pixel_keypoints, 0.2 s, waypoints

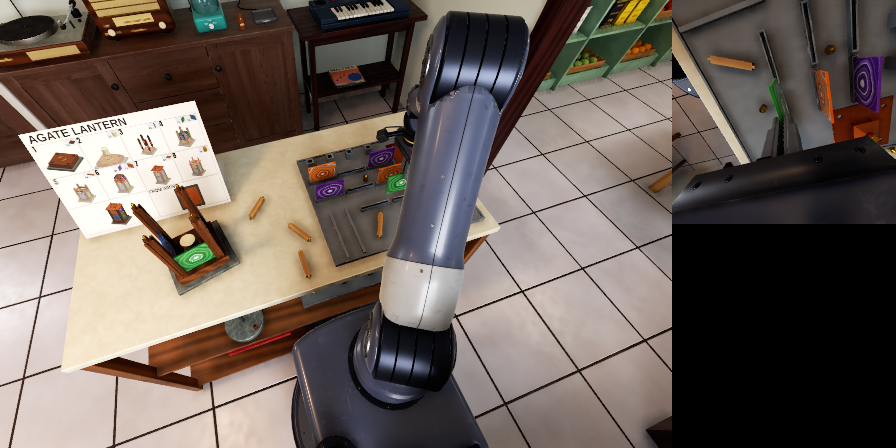R 198 -145 842, 1 55 84, -34 -79 52, 4. Base. Camera 757, 0 -55 -84

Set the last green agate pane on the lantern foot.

R560368465554422472552416467 B500500500
